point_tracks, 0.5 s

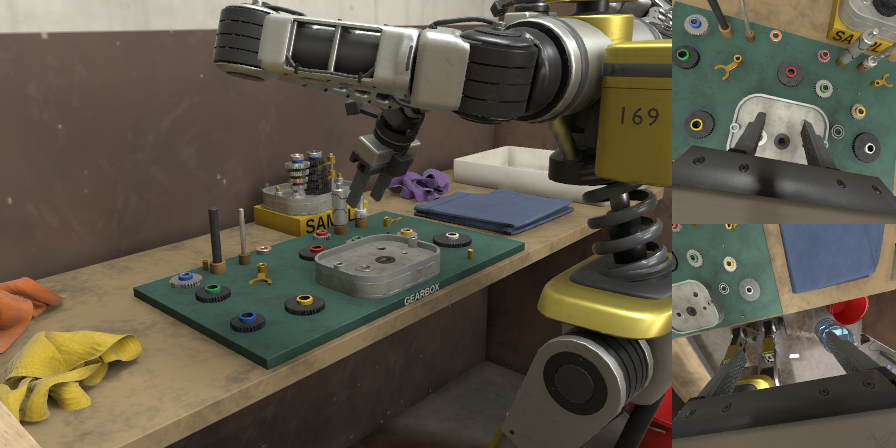R 366 -276 1213, 3 96 28, 72 -22 66, 110. L 51 -48 1104, -32 74 59, 72 -22 66, 50. Base. Camera 1228, -3 -96 -28
0: (530.4, 12.0, 1.179)
1: (508.6, 80.6, 1.170)
2: (543.9, 76.0, 1.256)
10: (390.2, 138.9, 1.033)
11: (378.1, 191.6, 1.127)
12: (350.2, 199.2, 1.081)
base: (0.000, 0.000, 0.000)

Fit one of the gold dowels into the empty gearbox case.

0: (530.4, 12.0, 1.179)
1: (508.6, 80.6, 1.170)
2: (543.9, 76.1, 1.256)
10: (429.5, 147.9, 1.058)
11: (410.9, 199.8, 1.145)
12: (392.5, 205.3, 1.113)
